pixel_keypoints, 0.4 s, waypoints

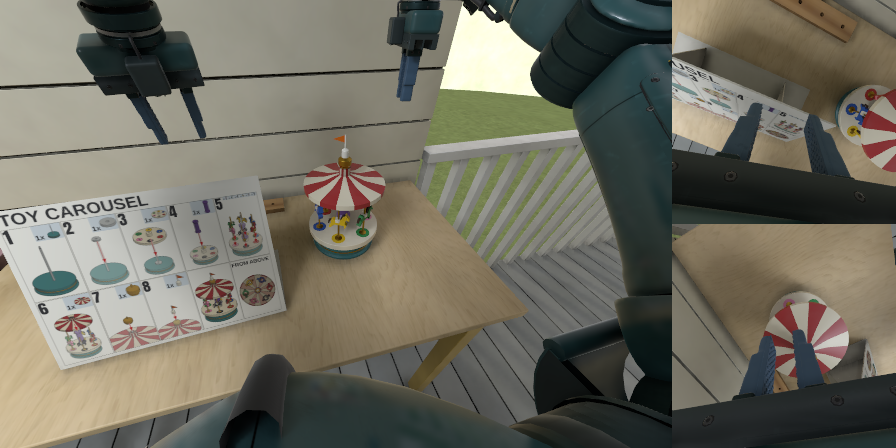R 137 -264 465, 0 75 67, 4 67 -75, 19. L -245 -147 366, -11 56 82, 89 -31 33, 44. Base. Head -14 42. Camera 498, 0 -74 -67

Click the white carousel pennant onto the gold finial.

done
